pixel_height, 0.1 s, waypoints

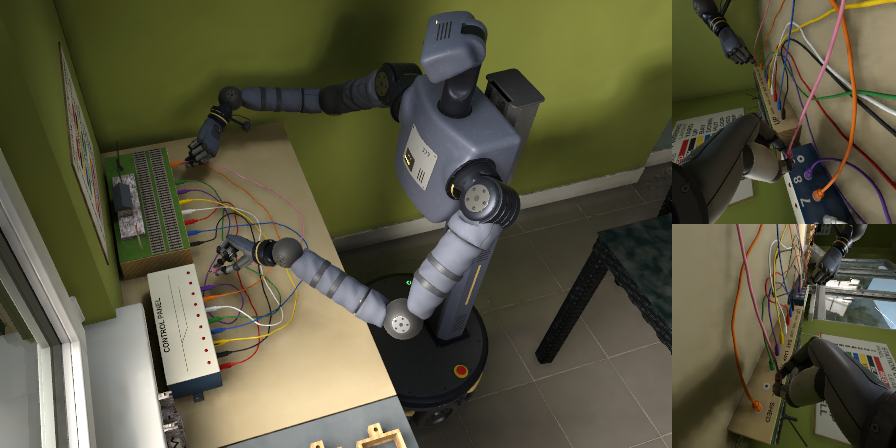R -364 1339 1378, -77 58 -26, 28 -6 -96, 1, tips 16 35 125, 16 57 126, 7 45 63, -10 43 57, -22 42 51. L -232 1337 993, -76 58 -29, 35 -2 -94, 0, tips 14 -36 125, 16 -57 126, 7 -45 63, -11 -43 56, -22 -41 51. Base. Camera 1413, 4 76 65, 100 -5 0

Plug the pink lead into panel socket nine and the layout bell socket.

R187161074499497501499t501508498i501492497m500500500r500499500l501499501 L216266074501502500500t502481493i503518493m500500501r500500500l501500501 B500500500
